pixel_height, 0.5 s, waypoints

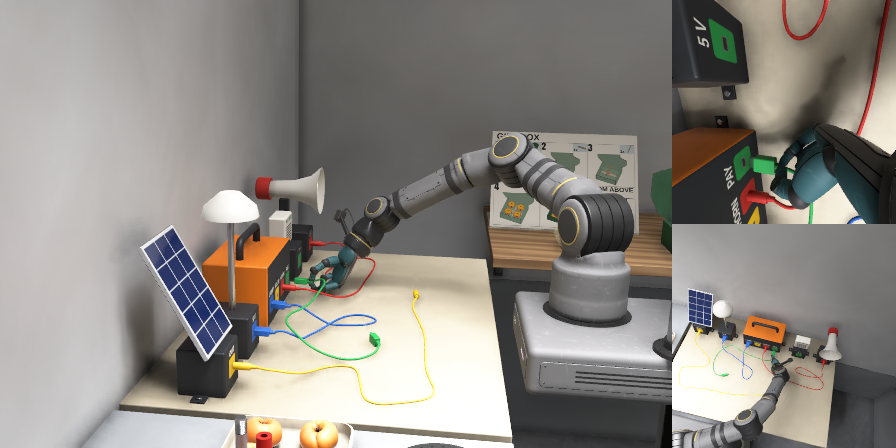R -49 541 1612, -86 20 -46, 12 97 19, 0, tips 14 33 91, 15 47 93, 6 38 53. Base. Camera 579, 0 25 97, 100 -1 0

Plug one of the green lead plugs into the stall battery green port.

R306281039500497499501t503512493i503488492m500500500 B500500500
